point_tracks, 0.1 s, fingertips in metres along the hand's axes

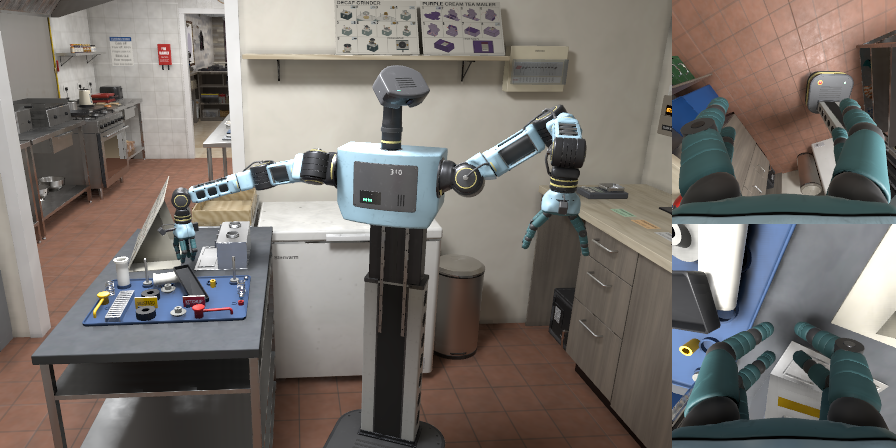R -547 120 2021, -1 95 31, -56 -26 78, 21, tips 19 -18 131, 19 19 131, -19 18 131, -19 -18 131. L 521 49 1318, -1 95 31, -94 -11 31, 112, tips 19 66 131, 19 -66 131, -19 -66 131, -19 66 131. Base. Camera 820, 1 -95 -31
0: (182.4, 224.6, 1.984)
1: (186.8, 257.6, 2.006)
2: (182.9, 254.1, 2.037)
3 thumb: (0.019, -0.018, 0.131)
4 index: (0.019, 0.019, 0.131)
5 middle: (-0.019, 0.018, 0.131)
6 ring: (-0.019, -0.018, 0.131)
10: (561.1, 194.7, 1.280)
11: (525.1, 240.2, 1.338)
12: (584.3, 247.0, 1.297)
13 thumb: (0.019, 0.066, 0.131)
14 index: (0.019, -0.066, 0.131)
15 middle: (-0.019, -0.066, 0.131)
16 ring: (-0.019, 0.066, 0.131)
base: (0.000, 0.000, 0.000)

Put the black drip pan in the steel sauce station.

0: (182.3, 224.5, 1.984)
1: (188.3, 257.1, 2.009)
2: (181.3, 254.4, 2.033)
3 thumb: (0.018, -0.019, 0.131)
4 index: (0.019, 0.018, 0.131)
